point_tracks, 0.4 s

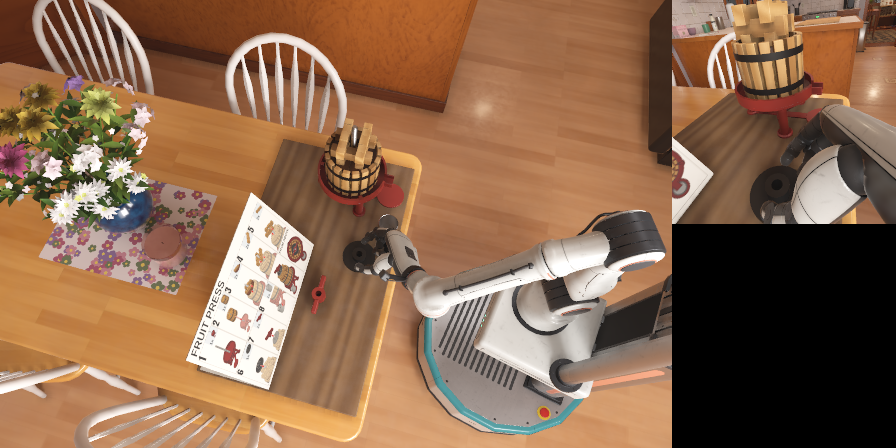R 79 82 1340, -63 16 76, 23 -89 38, 36, tips 21 26 177, 22 106 178, 9 62 106, -14 57 94, -30 55 85. Base. Camera 2086, 0 -40 -92
0: (393.5, 247.0, 1.248)
1: (360.7, 261.2, 1.329)
2: (364.9, 243.0, 1.350)
3: (0.021, 0.026, 0.177)
4: (0.022, 0.106, 0.178)
5: (0.009, 0.062, 0.106)
6: (-0.014, 0.057, 0.094)
7: (-0.030, 0.055, 0.085)
base: (0.000, 0.000, 0.000)

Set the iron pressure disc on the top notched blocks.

0: (392.2, 247.6, 1.258)
1: (359.9, 261.6, 1.340)
2: (364.1, 243.4, 1.361)
3: (0.022, 0.027, 0.177)
6: (-0.014, 0.057, 0.095)
